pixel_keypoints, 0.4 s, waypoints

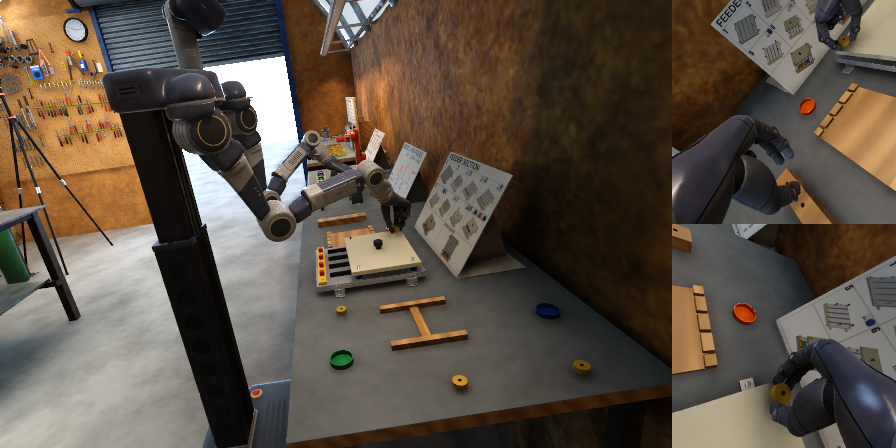R 193 12 1242, 15 94 31, 66 -32 68, 18, tips 14 31 124, 24 63 125, 6 64 125, -10 43 56, -22 42 51. L 33 -124 1489, 13 94 33, -95 2 32, 27, tips 15 -26 124, 24 -68 126, 6 -68 125, -10 -41 66, -21 -39 59. Base. Camera 519, -14 -93 -33

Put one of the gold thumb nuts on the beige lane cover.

R554451501554505507561502493t501509498i499494498m500495498r500499501l501499501 L503407500503452499512451501t500500500i500500500m500500500r500500499l500500500 B500500500
